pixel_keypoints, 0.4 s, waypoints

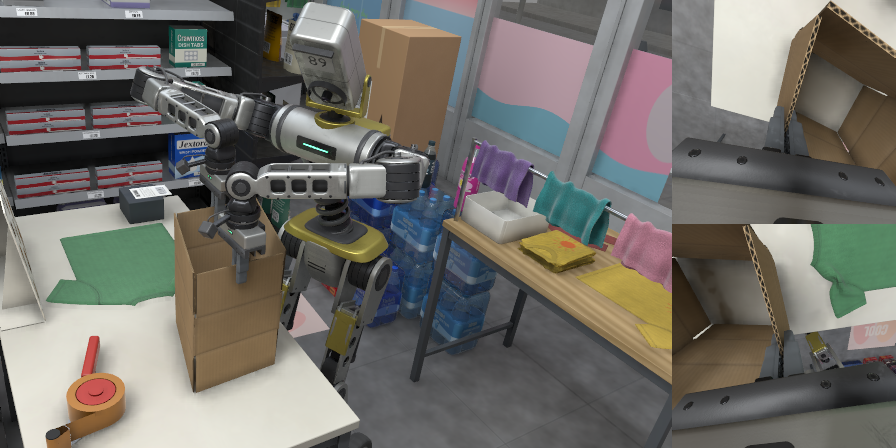R -281 -18 1452, -13 87 47, -58 -45 67, 3. L -194 105 1239, -10 89 44, -59 -42 69, 3. Base. Camera 956, 12 -88 -46

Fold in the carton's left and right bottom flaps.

R367420488368492489364488486 L423493514418567513421573517 B500500500
